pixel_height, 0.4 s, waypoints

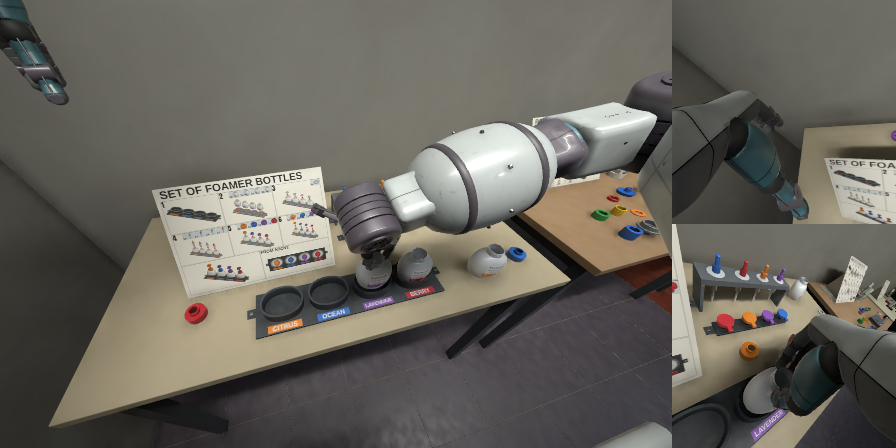R 102 445 349, 0 100 0, 64 0 77, 32, tips 22 30 153, 34 82 155, 9 82 154. L -431 79 390, 0 100 -1, 72 -1 -70, 119, tips 21 14 152, 30 -130 154, 6 -130 154. Base. Head -14 44. Camera 580, 0 69 72, 100 0 0

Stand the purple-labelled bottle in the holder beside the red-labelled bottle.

R375262111499500500486t501513497i499493498m500494498 L048082502501500500500 B500499500
